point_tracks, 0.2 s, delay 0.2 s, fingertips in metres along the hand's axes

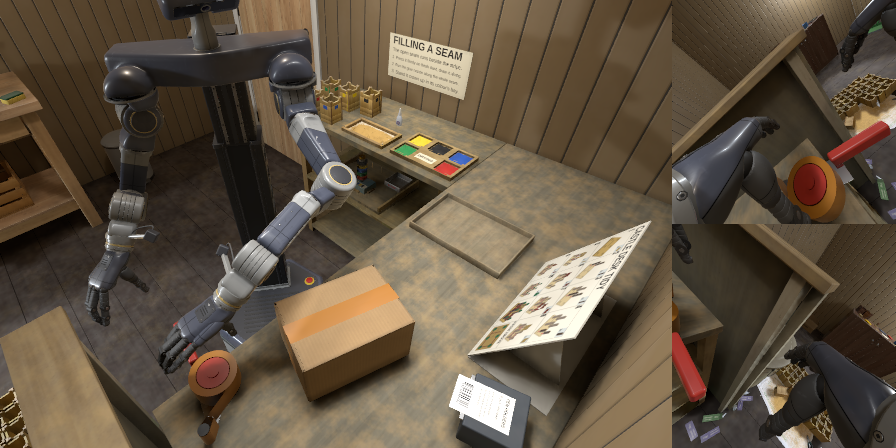R -518 196 925, 9 83 55, -46 53 -72, 96, tips 15 -12 123, 21 106 124, 4 106 125, -13 107 121, -27 101 104. L -285 258 792, -14 80 58, 82 -23 52, 96, tips 15 24 116, 21 -118 117, 4 -119 118, -13 -119 114, -28 -114 95. Base. Camera 862, -3 -74 -67
0: (103.2, 265.4, 0.859)
1: (143.7, 287.5, 0.966)
2: (103.2, 319.7, 0.883)
3 thumb: (0.015, -0.012, 0.123)
4 index: (0.021, 0.106, 0.124)
5 middle: (0.004, 0.106, 0.125)
6 ring: (-0.013, 0.107, 0.121)
7 little: (-0.027, 0.101, 0.104)
10: (195.3, 307.3, 0.722)
11: (226.1, 335.0, 0.822)
12: (170.4, 357.2, 0.761)
13 thumb: (0.015, 0.024, 0.116)
14 index: (0.021, -0.118, 0.117)
15 middle: (0.004, -0.119, 0.118)
16 ring: (-0.013, -0.119, 0.114)
17 little: (-0.028, -0.114, 0.095)
base: (0.000, 0.000, 0.000)

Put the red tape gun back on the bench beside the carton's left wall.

0: (103.2, 265.4, 0.858)
1: (143.7, 287.5, 0.966)
2: (103.2, 319.7, 0.883)
3 thumb: (0.015, -0.011, 0.123)
6 ring: (-0.013, 0.106, 0.121)
7 little: (-0.028, 0.104, 0.103)
10: (205.0, 326.9, 0.762)
11: (233.3, 351.2, 0.862)
12: (180.8, 373.0, 0.802)
17 little: (-0.028, -0.116, 0.094)
